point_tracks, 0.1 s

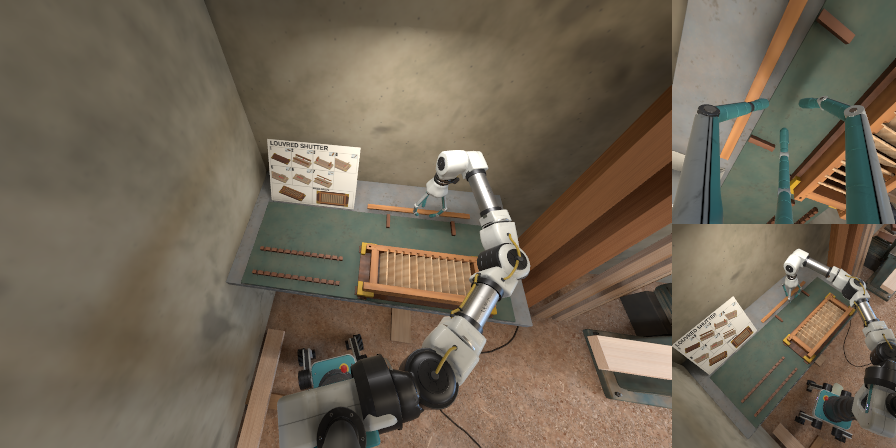R 390 -56 1061, -1 52 85, -13 84 -52, 53, tips 0 -33 200, 28 16 200, -28 17 200. Base. Camera 998, -1 -50 -86
0: (432.6, 193.3, 0.958)
1: (422.5, 203.8, 1.080)
2: (423.5, 217.2, 1.042)
3: (0.000, -0.033, 0.200)
4: (0.028, 0.016, 0.200)
5: (-0.028, 0.017, 0.200)
base: (0.000, 0.000, 0.000)

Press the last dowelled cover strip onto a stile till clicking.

0: (428.4, 189.9, 1.016)
1: (419.6, 199.8, 1.138)
2: (420.4, 212.5, 1.101)
3: (0.000, -0.034, 0.200)
5: (-0.029, 0.016, 0.200)
